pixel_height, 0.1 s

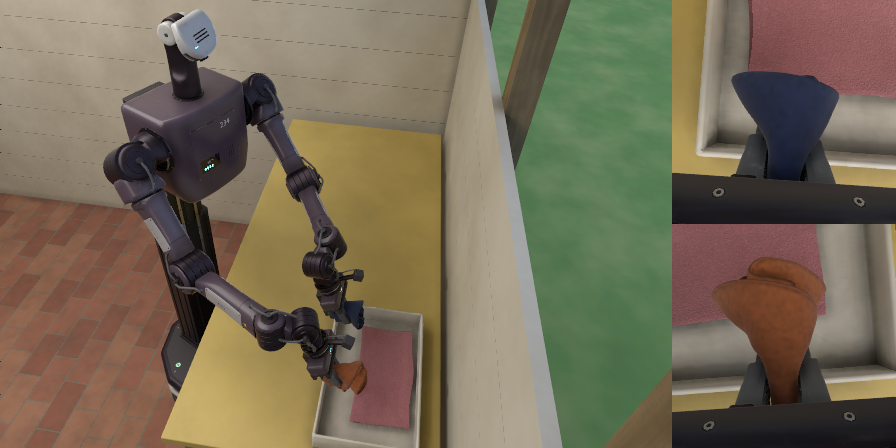R 35 1153 693, 38 92 -5, -16 1 -99, 19. L 63 1153 881, 39 92 -6, -16 0 -99, 21. Base. Camera 1280, 2 68 74, 100 -3 0

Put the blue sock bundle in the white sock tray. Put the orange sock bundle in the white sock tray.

R344381096499499499491 L353321096500500500492 B500500500
